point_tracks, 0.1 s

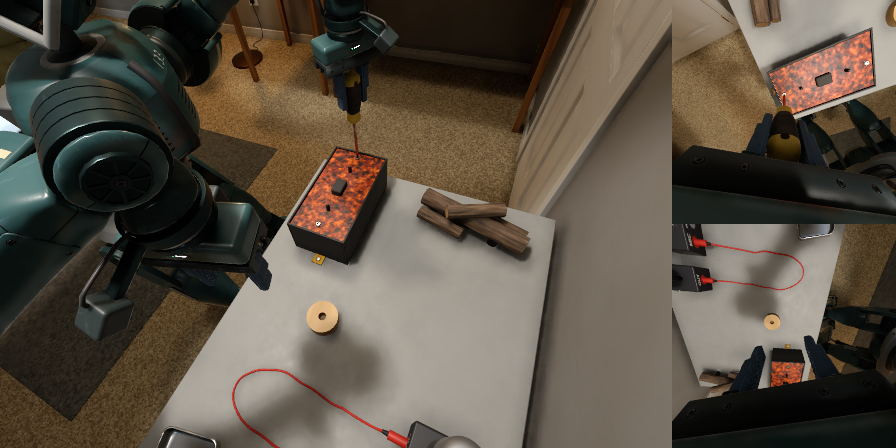R -114 59 374, 11 51 85, -99 -5 16, 55. L 31 -236 619, 11 55 83, -86 47 -19, 32. Base. Camera 628, -11 -56 -82
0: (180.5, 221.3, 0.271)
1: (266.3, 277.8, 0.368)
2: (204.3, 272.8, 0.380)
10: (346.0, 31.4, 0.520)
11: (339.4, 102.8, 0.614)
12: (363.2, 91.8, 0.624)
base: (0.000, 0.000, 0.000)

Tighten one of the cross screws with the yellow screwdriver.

0: (180.4, 221.4, 0.271)
1: (266.3, 277.9, 0.368)
2: (204.2, 272.9, 0.380)
10: (345.9, 31.4, 0.520)
11: (347.3, 99.8, 0.616)
12: (355.3, 94.8, 0.622)
